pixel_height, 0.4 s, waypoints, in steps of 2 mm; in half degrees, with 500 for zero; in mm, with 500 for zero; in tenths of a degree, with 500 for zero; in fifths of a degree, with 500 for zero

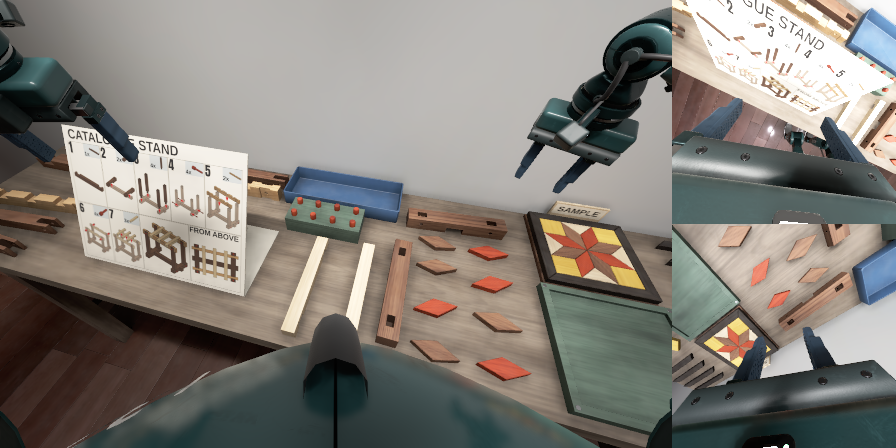R 355 302 382, 3 99 14, -82 -5 58, 52. L -351 220 336, 0 96 26, 100 0 0, 110. Base. Head 0 48. Camera 1351, 0 74 67, 100 0 0

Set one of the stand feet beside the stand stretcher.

R511190490497559504499 L085150566 B500500500 E500499
